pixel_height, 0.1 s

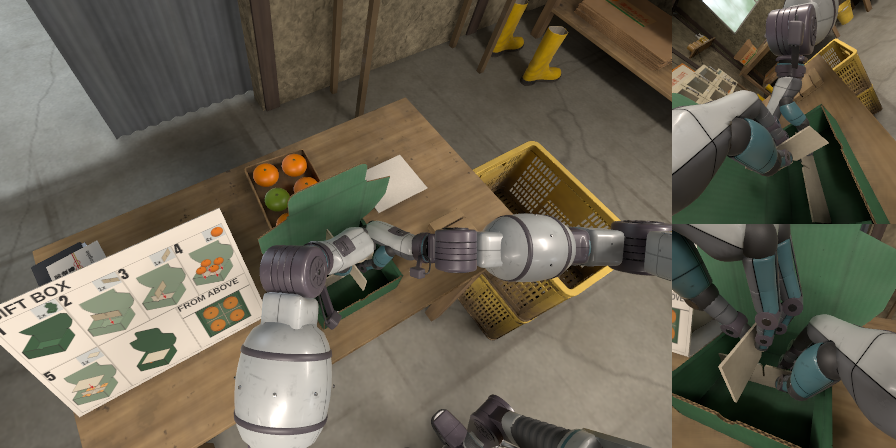R 90 863 378, -47 86 -19, -55 -11 83, 0, tips 21 48 153, 30 66 154, 5 65 154. L 62 780 347, -1 97 24, -76 15 -63, 0, tips 22 -50 152, 29 -66 154, 6 -70 153. Base. Camera 910, 4 87 49, 100 -5 0

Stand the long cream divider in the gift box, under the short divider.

R355262046500500500500t501519493i500489495m501494497 L346259126500501500501t506483494i500514494m499503499
